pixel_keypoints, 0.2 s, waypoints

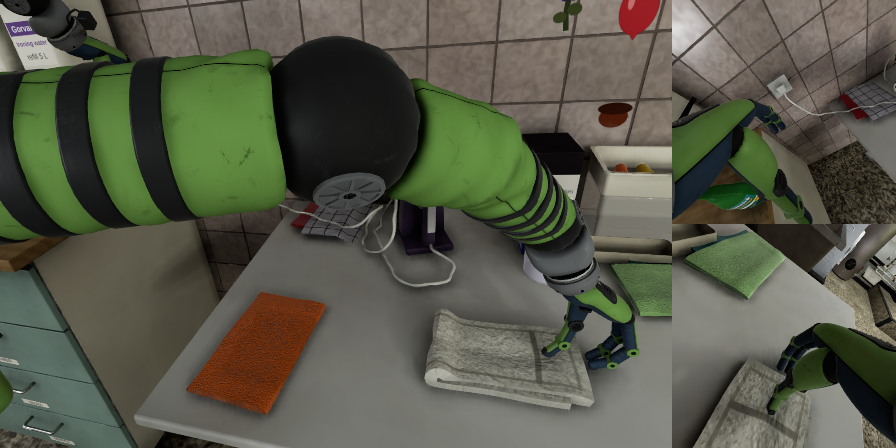R 363 198 629, -5 85 53, 97 17 -18, 46, tips 15 10 146, 23 72 144, 6 72 143. L -433 -231 841, 10 86 49, -26 50 -82, 118, tips 15 27 141, 23 -110 144, 6 -110 144. Camera 1290, -10 -86 -49

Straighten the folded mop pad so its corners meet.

R762604502708683502757698501t500499500i500500500m500500500 L269239500266347500312319500
